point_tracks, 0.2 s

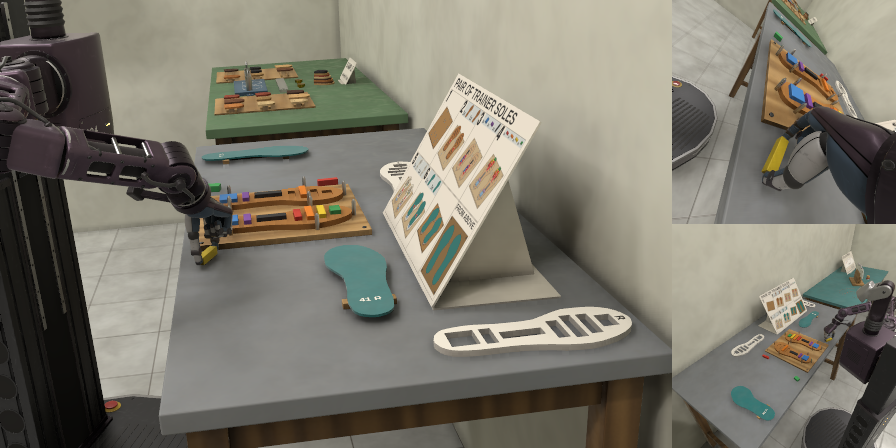R -221 46 1313, 5 94 34, 32 -34 89, 31, tips 13 8 105, 13 68 106, 5 37 56, -8 34 50, -18 33 45. Base. Camera 502, -5 -94 -34
0: (198.5, 182.8, 1.272)
1: (199.2, 255.4, 1.290)
2: (213.1, 244.3, 1.336)
3: (0.013, 0.008, 0.105)
4: (0.013, 0.068, 0.106)
5: (0.005, 0.037, 0.056)
6: (-0.008, 0.034, 0.050)
7: (-0.018, 0.033, 0.045)
base: (0.000, 0.000, 0.000)

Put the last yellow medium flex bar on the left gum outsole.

0: (196.2, 162.7, 1.260)
1: (199.0, 234.7, 1.285)
2: (209.2, 227.2, 1.317)
3: (0.013, 0.023, 0.104)
4: (0.014, 0.054, 0.104)
5: (0.005, 0.037, 0.055)
6: (-0.008, 0.034, 0.049)
7: (-0.018, 0.034, 0.044)
